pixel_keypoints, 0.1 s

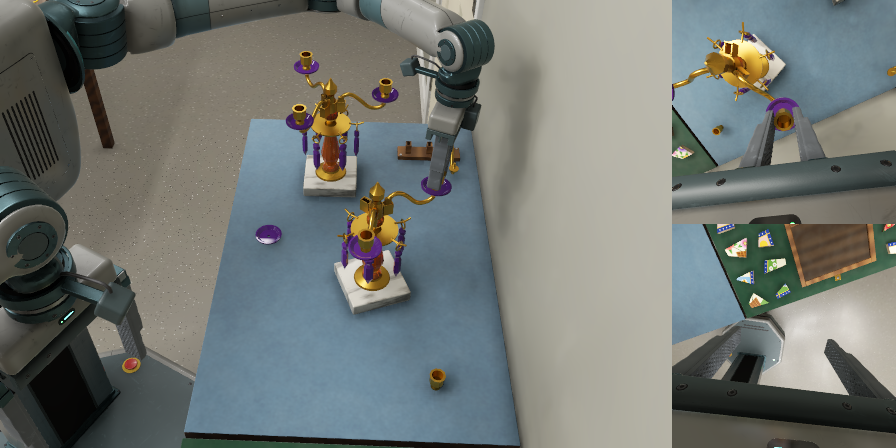R -260 180 725, -1 70 71, -50 61 -61, 128. L 182 -86 1233, -6 72 69, 37 -63 68, 28. Base. Camera 1821, 0 -71 -71

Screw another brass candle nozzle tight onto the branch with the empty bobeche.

R222651500 L611345500604413504595442497 B500500500
